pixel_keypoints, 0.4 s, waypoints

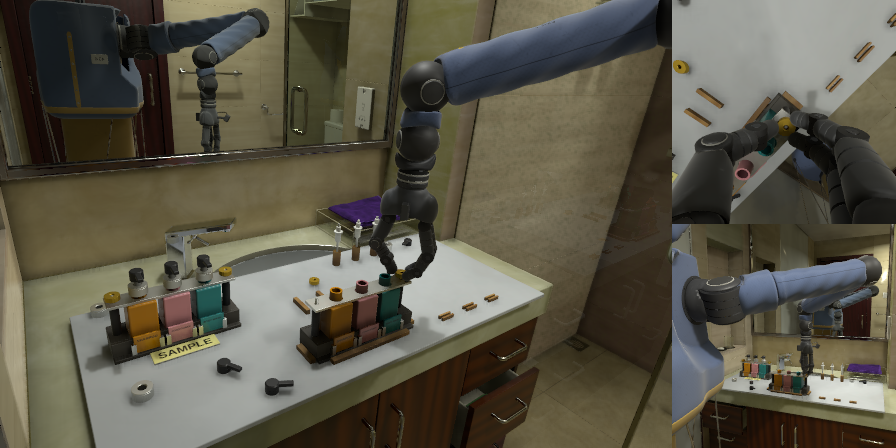R 134 90 899, -6 93 36, 94 18 -28, 13, tips 0 -18 175, 15 17 177, -15 17 177. Base. Camera 1348, 6 -93 -37

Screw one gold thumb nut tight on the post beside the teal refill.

R571483502561560506566567498t500523489i500480492m500482493
